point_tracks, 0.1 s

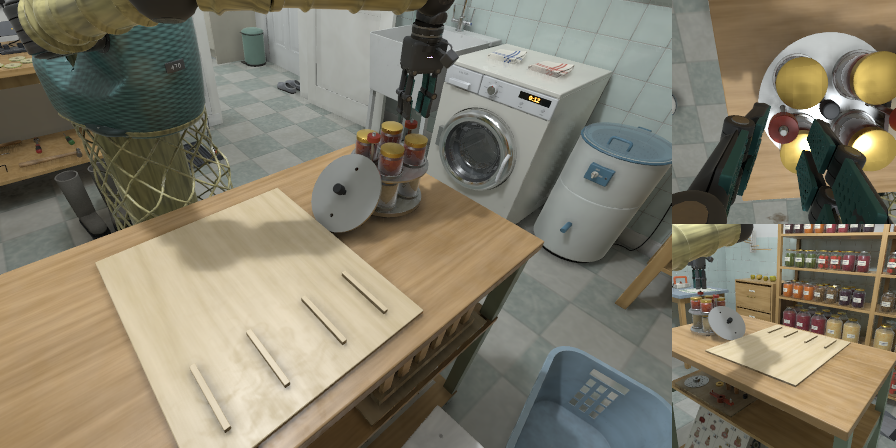R 180 -272 838, -3 76 65, -95 18 -25, 36. Base. Camera 565, 3 -76 -65
0: (422.3, 50.6, 0.760)
1: (423.4, 104.8, 0.845)
2: (401.7, 107.1, 0.831)
base: (0.000, 0.000, 0.000)

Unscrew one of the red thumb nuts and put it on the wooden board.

0: (422.2, 52.8, 0.763)
1: (423.2, 106.6, 0.847)
2: (401.6, 108.9, 0.833)
